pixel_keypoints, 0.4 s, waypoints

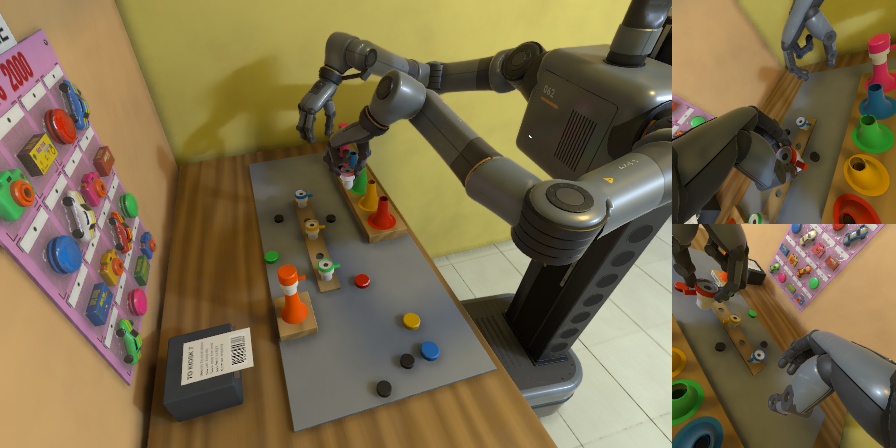R -46 -245 966, 2 76 65, -76 44 -49, 41, tips 16 18 124, 26 75 124, 6 75 125, -13 40 67. L 29 -128 827, 2 76 65, 93 22 -29, 25, tips 17 -27 123, 25 -68 125, 6 -68 125, -14 -43 57. Base. Camera 626, -3 -76 -65

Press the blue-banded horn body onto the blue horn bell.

R464343468475401472461413471t500499500i500500500m500500500r500500500 L548335469551411475539408470t505462483i498522492m500520491r500500500 B500500499
